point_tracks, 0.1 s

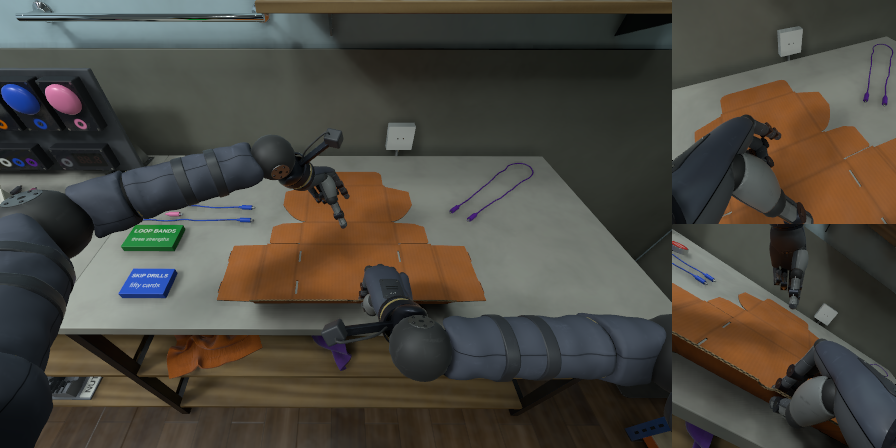R 58 141 574, -14 45 88, -1 -89 45, 0, tips 15 34 124, 22 46 124, 4 47 124, -13 47 122, -28 49 109. L 18 -37 659, 51 72 47, -9 59 -80, 69, tips 15 10 124, 15 -104 124, 6 -44 74, -10 -40 66, -21 -39 60. Base. Head 10 45. Camera 563, 0 -70 -71
0: (382.3, 278.5, 0.468)
1: (365.1, 301.0, 0.569)
2: (364.6, 290.7, 0.578)
3: (0.015, 0.034, 0.124)
4: (0.022, 0.046, 0.124)
5: (0.004, 0.047, 0.124)
6: (-0.013, 0.047, 0.122)
7: (-0.028, 0.049, 0.109)
10: (313.6, 162.6, 0.602)
11: (341.7, 217.9, 0.623)
12: (344.4, 196.2, 0.694)
13: (0.015, 0.010, 0.124)
14: (0.015, -0.104, 0.124)
15: (0.006, -0.044, 0.074)
16: (-0.010, -0.040, 0.066)
17: (-0.021, -0.039, 0.060)
base: (0.000, 0.000, 0.000)
head: (0.178, 0.789)

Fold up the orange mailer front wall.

0: (382.2, 278.6, 0.469)
1: (365.0, 301.1, 0.570)
2: (364.5, 290.8, 0.579)
3: (0.018, 0.056, 0.116)
4: (0.020, 0.037, 0.120)
5: (0.004, 0.045, 0.123)
6: (-0.012, 0.045, 0.120)
10: (305.2, 141.7, 0.594)
11: (337.5, 196.8, 0.603)
12: (338.7, 180.6, 0.680)
14: (0.015, -0.104, 0.125)
16: (-0.010, -0.040, 0.065)
